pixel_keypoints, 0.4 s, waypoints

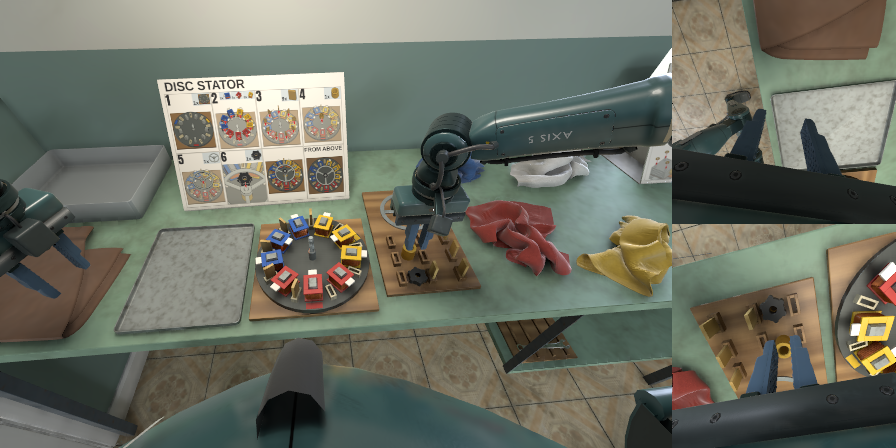R 150 34 542, -1 69 72, -100 7 -7, 16. L -401 76 428, 0 69 72, 26 -70 66, 41. Base. Camera 508, 0 -69 -72

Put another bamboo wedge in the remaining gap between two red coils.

R622474486612544488593546488 L160490500246551500210601500 B500500500
